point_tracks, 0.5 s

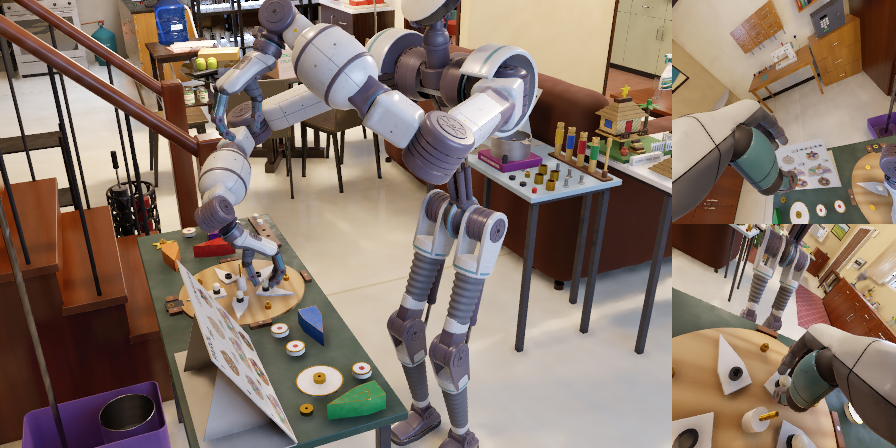R -207 160 1923, 3 91 41, 100 -6 7, 23, tips 21 36 153, 30 80 155, 6 80 155. L -212 -214 1495, 4 90 44, 77 -31 56, 50, tips 22 -23 153, 30 -93 155, 6 -93 154. Camera 1819, -3 -90 -43
0: (259.9, 241.1, 1.874)
1: (255.5, 279.2, 1.921)
2: (270.4, 278.2, 1.924)
3: (0.021, 0.036, 0.153)
4: (0.030, 0.080, 0.155)
5: (0.006, 0.080, 0.155)
10: (234.5, 73.5, 1.443)
11: (253.2, 123.5, 1.515)
12: (226.5, 130.6, 1.476)
13: (0.022, -0.023, 0.153)
14: (0.030, -0.093, 0.155)
15: (0.006, -0.093, 0.154)

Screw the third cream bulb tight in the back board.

0: (259.2, 241.9, 1.868)
1: (257.4, 282.2, 1.904)
2: (267.8, 276.1, 1.934)
3: (0.022, 0.036, 0.153)
10: (234.9, 73.5, 1.443)
11: (253.6, 123.5, 1.515)
12: (226.8, 130.6, 1.476)
13: (0.022, -0.022, 0.154)
14: (0.030, -0.094, 0.155)
15: (0.006, -0.093, 0.155)
